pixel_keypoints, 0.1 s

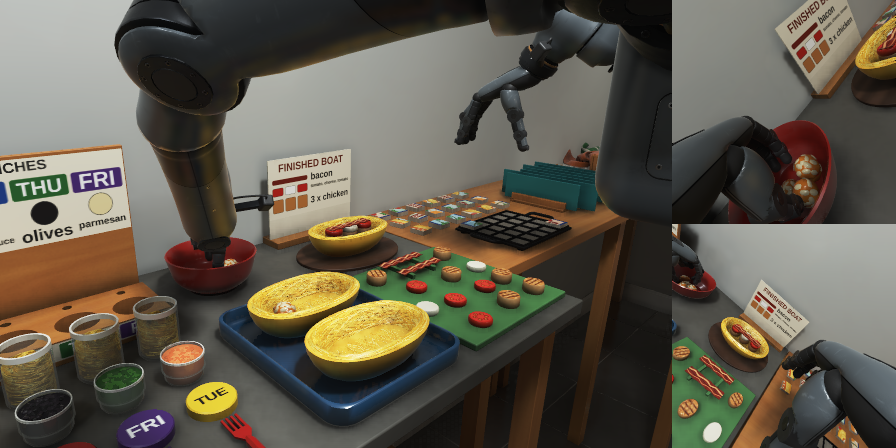R 283 -152 912, -1 95 31, -72 -22 66, 96, tips 17 -13 122, 29 106 123, 6 107 125, -18 107 121. L -210 63 881, -6 88 46, 29 46 -84, 39, tips 16 -19 124, 26 -74 125, 6 -74 125, -13 -40 66. Base. Camera 392, 1 -95 -31

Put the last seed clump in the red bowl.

R660272500t500500500 L377439489382546489379521490t500500500i500500500m500500500r500500500 B500500500
